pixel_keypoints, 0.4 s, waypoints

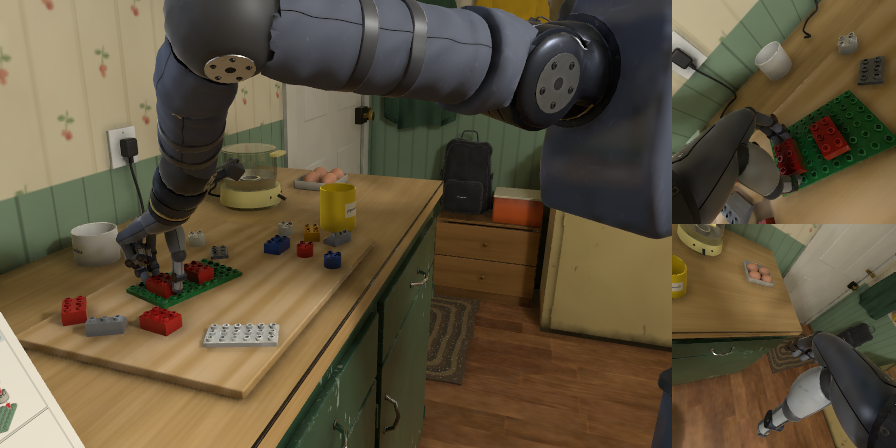R 388 -234 1161, 0 95 31, -49 -27 83, 96, tips 15 -12 123, 21 106 124, 4 106 125, -13 107 122, -28 104 102. L -268 86 854, 1 94 34, 82 18 -54, 46, tips 14 -15 124, 24 -75 125, 6 -76 125, -11 -43 56, -22 -42 50. Base. Camera 390, 0 -95 -31

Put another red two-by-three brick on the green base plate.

R687246500 L315441467347566459305546476t501513500i500484500m500485500r500501505l500502505 B500500500
